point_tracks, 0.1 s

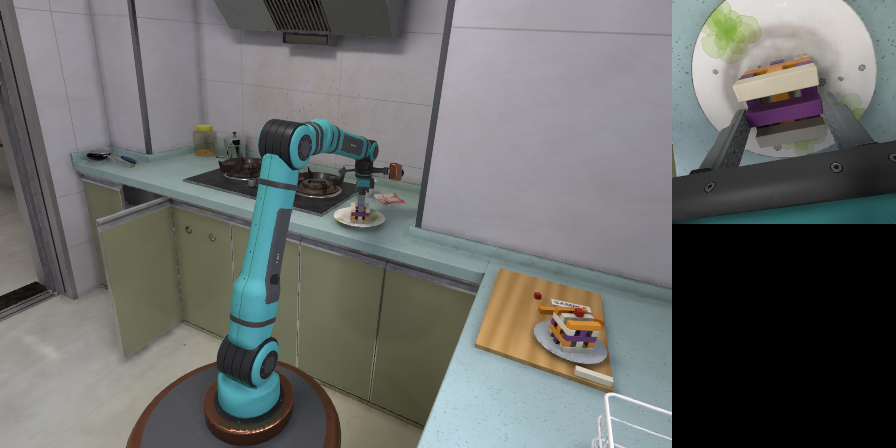R 99 -74 1661, -6 92 39, 0 -39 92, 71. Base. Camera 1030, 6 -92 -39
0: (362.1, 175.6, 1.614)
1: (360.3, 208.6, 1.619)
2: (359.1, 200.5, 1.703)
base: (0.000, 0.000, 0.000)

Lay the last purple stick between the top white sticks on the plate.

0: (362.1, 175.7, 1.614)
1: (360.3, 209.2, 1.614)
2: (358.9, 200.1, 1.709)
